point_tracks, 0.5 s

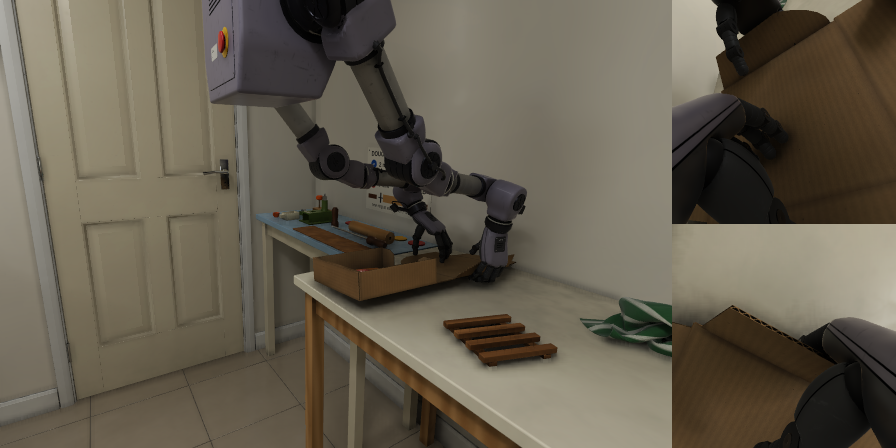R 402 113 1044, -29 44 85, 21 90 -39, 59, tips 15 9 124, 24 84 125, 5 82 125, -14 84 121, -36 85 110. L 295 98 1180, -1 97 23, -72 -17 67, 80, tips 14 -1 125, 25 -100 124, 5 -92 125, -15 -94 122, -38 -92 108. Base. Camera 370, 2 -98 -22
0: (506.5, 246.5, 0.942)
1: (472.5, 250.0, 1.059)
2: (482.5, 276.1, 1.028)
3: (0.015, 0.009, 0.124)
4: (0.024, 0.084, 0.125)
5: (0.005, 0.082, 0.125)
6: (-0.014, 0.084, 0.121)
7: (-0.036, 0.085, 0.110)
10: (430.1, 216.8, 1.152)
11: (413.7, 250.2, 1.213)
12: (441.8, 257.2, 1.146)
13: (0.014, -0.001, 0.125)
14: (0.025, -0.100, 0.124)
15: (0.005, -0.092, 0.125)
16: (-0.015, -0.094, 0.122)
17: (-0.038, -0.092, 0.108)
base: (0.000, 0.000, 0.000)

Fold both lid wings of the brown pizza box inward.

0: (516.8, 251.0, 0.916)
1: (481.2, 249.2, 1.036)
2: (489.7, 277.8, 1.010)
5: (0.005, 0.089, 0.126)
7: (-0.035, 0.080, 0.111)
10: (431.2, 220.1, 1.153)
11: (413.3, 252.1, 1.218)
12: (440.8, 261.0, 1.149)
13: (0.015, 0.000, 0.125)
14: (0.026, -0.099, 0.125)
15: (0.005, -0.093, 0.126)
17: (-0.037, -0.093, 0.108)
